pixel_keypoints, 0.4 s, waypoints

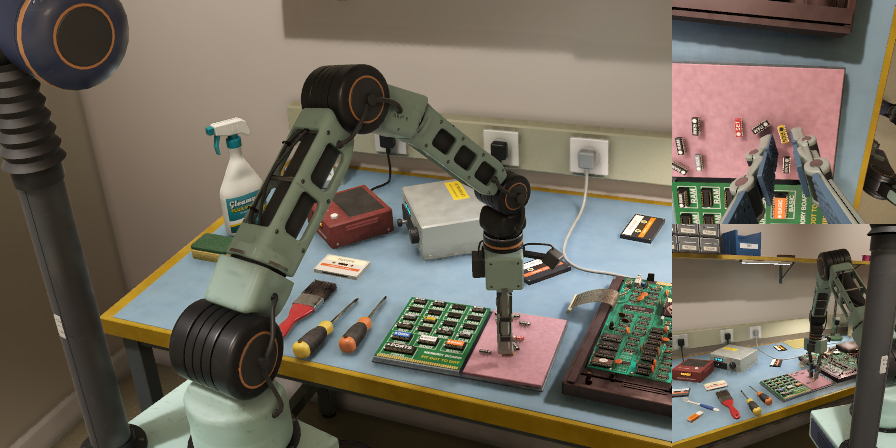R 287 194 1602, 10 88 46, -12 47 -88, 18. Base. Camera 1815, -10 -88 -46

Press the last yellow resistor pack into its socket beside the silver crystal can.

R665587503666666503667685503 B499500500
